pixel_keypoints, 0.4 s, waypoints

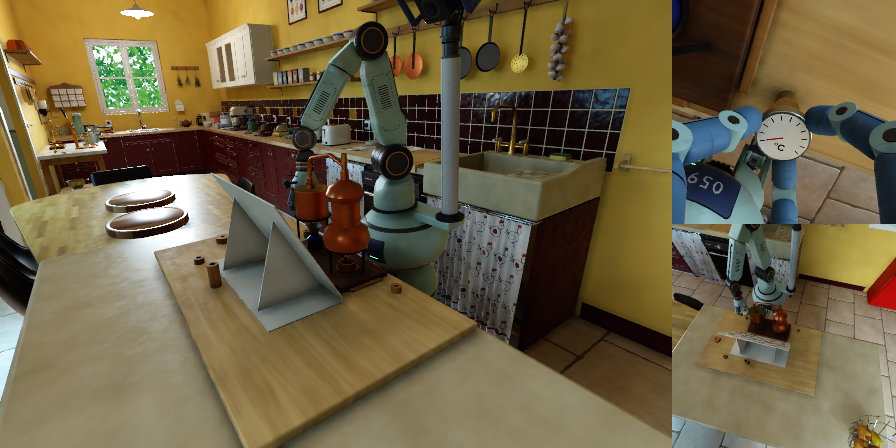R -102 -29 1204, 0 98 21, -40 -20 90, 32, tips 0 -25 146, 21 12 146, -20 12 147. Base. Camera 477, -4 -94 -34

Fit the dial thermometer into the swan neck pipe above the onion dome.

R482409472486465478482463468t500509496i489494495m512491494
